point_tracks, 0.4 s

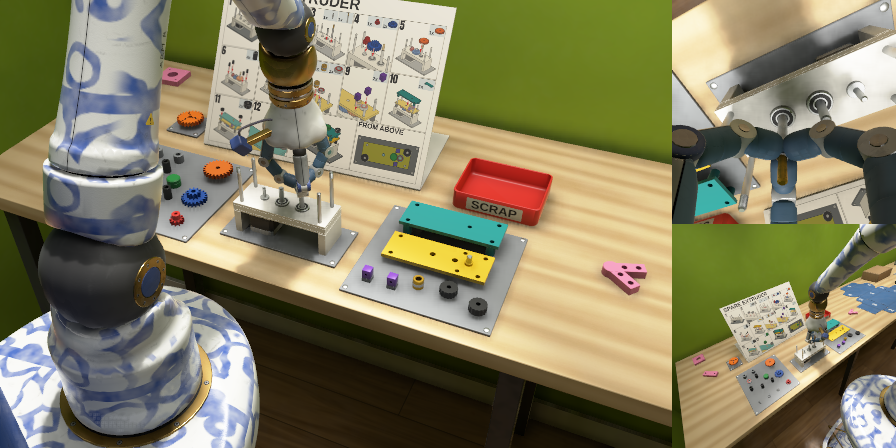R -53 -54 1045, 4 77 64, -19 -62 76, 2, tips 0 -9 132, 7 4 132, -9 5 132. Base. Camera 694, -1 -79 -62
0: (292.5, 115.8, 0.968)
1: (300.0, 190.6, 1.037)
2: (297.7, 181.8, 1.053)
3: (0.000, -0.009, 0.132)
4: (0.007, 0.004, 0.132)
5: (-0.009, 0.005, 0.132)
base: (0.000, 0.000, 0.000)

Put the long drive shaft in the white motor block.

0: (293.0, 120.2, 0.973)
1: (300.2, 193.8, 1.042)
2: (298.1, 185.8, 1.057)
3: (0.000, 0.001, 0.125)
4: (-0.008, -0.005, 0.119)
5: (0.006, -0.003, 0.119)
